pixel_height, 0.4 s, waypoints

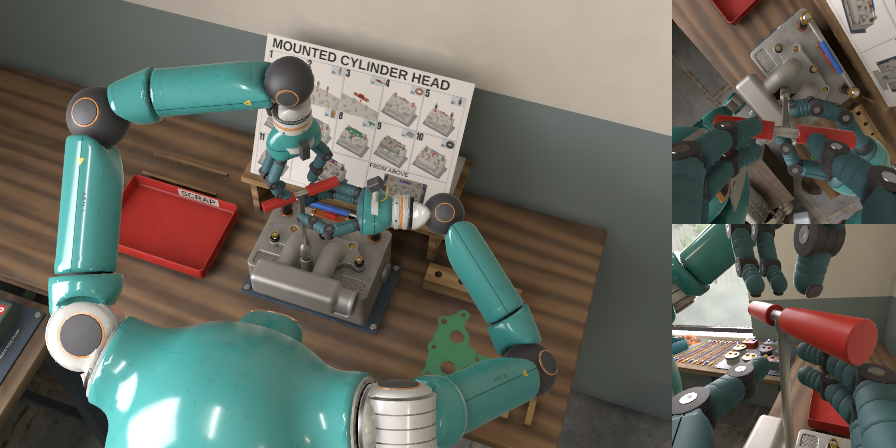R -72 1185 872, -100 0 6, 6 0 100, 22, tips 0 -20 146, 12 19 147, -12 19 147. L -85 1114 876, -1 100 1, 88 0 48, 36, tips 0 28 145, 12 -26 147, -12 -26 146. Base. Camera 1531, -2 82 58, 100 2 0

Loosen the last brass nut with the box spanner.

R307207345500500500499t500500500i500500500m500501500 L300180416500612501500t500500500i500500500m500500501 B500500500
